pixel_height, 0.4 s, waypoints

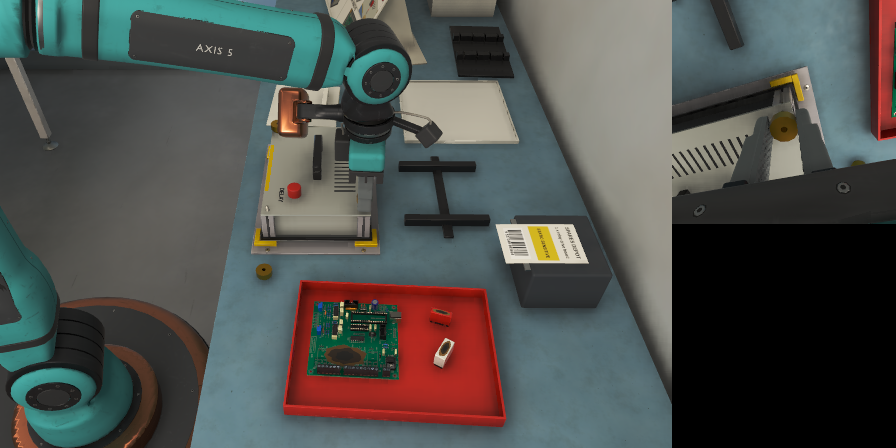R 43 582 646, 0 100 0, -6 0 -100, 23. Camera 671, 0 70 71, 100 0 0

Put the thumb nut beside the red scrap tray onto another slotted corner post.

R364198082500500500477
